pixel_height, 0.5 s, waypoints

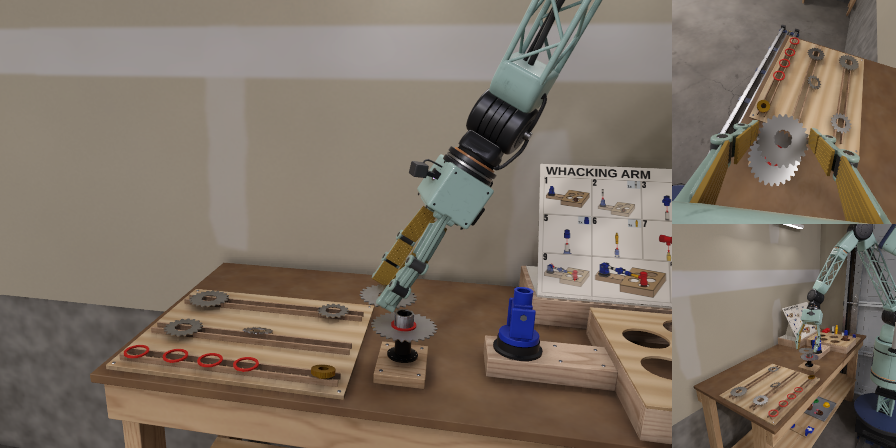R 95 366 897, -52 86 1, 0 -1 100, 98. Base. Camera 519, 0 27 96, 100 -1 0

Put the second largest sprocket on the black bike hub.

R403300126498498498490 B500500500
